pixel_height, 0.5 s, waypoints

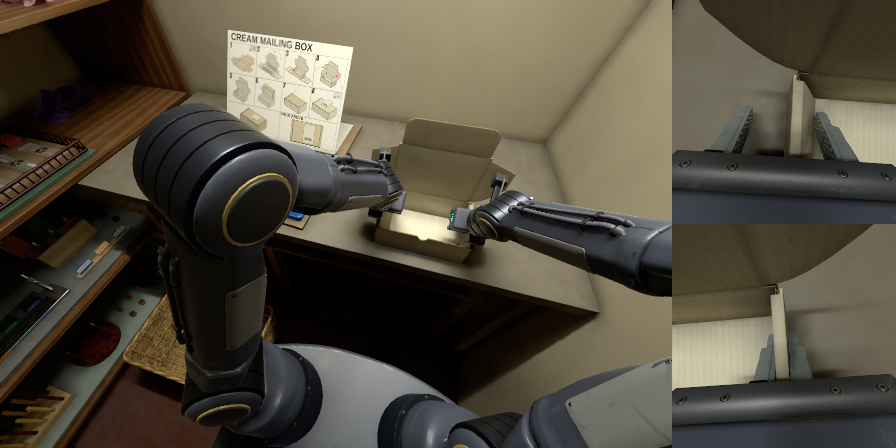R 323 525 396, 16 84 52, 96 0 -29, 9. L 114 508 459, 17 83 53, 96 0 -29, 66. Base. Head 16 52. Camera 546, 0 79 61, 100 0 0

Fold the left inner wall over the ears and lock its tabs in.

R463227021502500501491 L379204040500500501460
